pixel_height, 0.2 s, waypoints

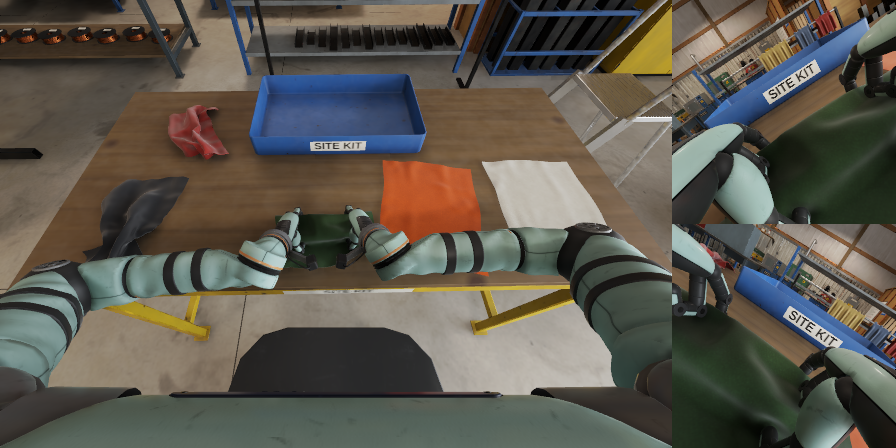R 25 546 311, -29 93 21, -8 -24 97, 27, tips 13 12 92, 14 65 92, 5 38 53. L -80 544 304, 26 93 25, 8 24 -97, 33, tips 13 -9 93, 13 -70 95, 5 -38 53. Base. Head 0 55. Camera 556, 0 86 52, 100 0 0

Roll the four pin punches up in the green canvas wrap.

R345229010503500501485t501510497i501493498m500500500 L302232012503500501480t501483497i502518495m500500500 B500500500
